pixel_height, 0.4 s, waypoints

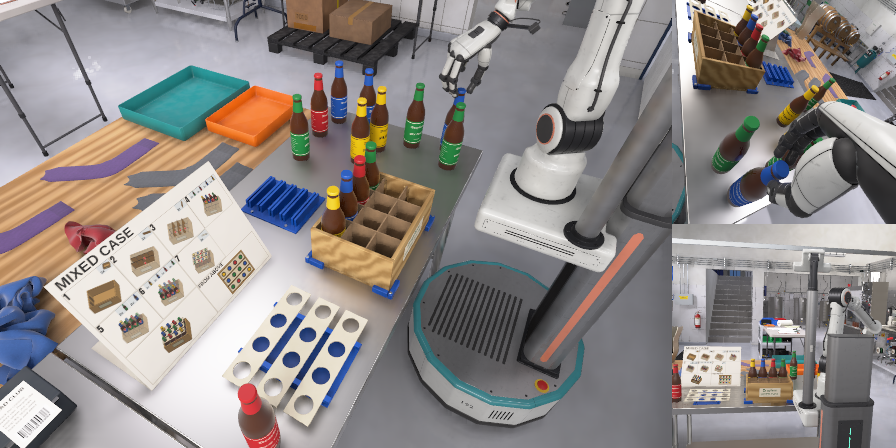R 398 628 1211, 0 100 -1, -96 0 -28, 35, tips 22 39 176, 33 96 178, 9 95 177, -14 57 93, -30 56 84. Base. Camera 859, 0 71 70, 100 0 0

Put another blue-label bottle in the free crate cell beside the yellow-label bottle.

R460094210501500500494t500505500i500496500m500496500r500500499l500500500 B500500500
